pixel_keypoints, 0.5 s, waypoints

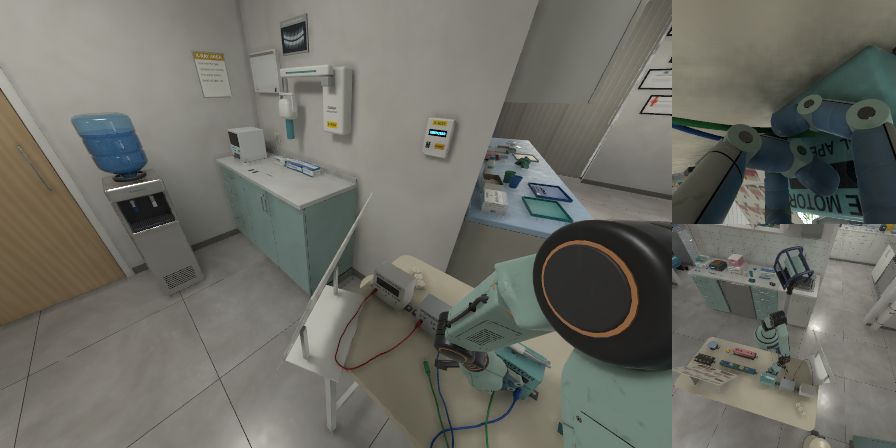R 400 399 559, 62 68 40, 58 -74 35, 14, tips 0 27 100, 6 -4 128, -11 -1 128. Base. Camera 1521, 0 -85 -52

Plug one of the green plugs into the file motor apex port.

R641707497657744501660732493t500496505i502507505m505504502 B500500500
